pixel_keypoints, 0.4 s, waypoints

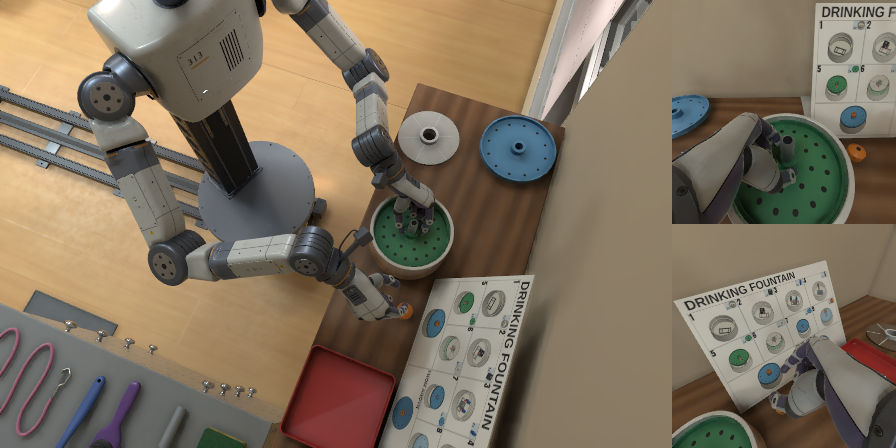R 127 145 1012, 66 5 75, 32 89 -33, 19, tips 16 23 124, 15 70 126, 6 43 74, -10 40 66, -22 39 60. L 175 13 1143, -3 82 57, -99 -8 7, 16, tips 15 -24 124, 16 -66 126, 7 -45 63, -11 -43 56, -22 -42 51. Base. Camera 1177, -4 -34 -94

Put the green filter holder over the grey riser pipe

R525611500559594499564616501t500499500i500500500m500500500r500500499l501500499 L581440505565507505584509504t500503500i500496500m500501500r500500500l500500500 B500500500
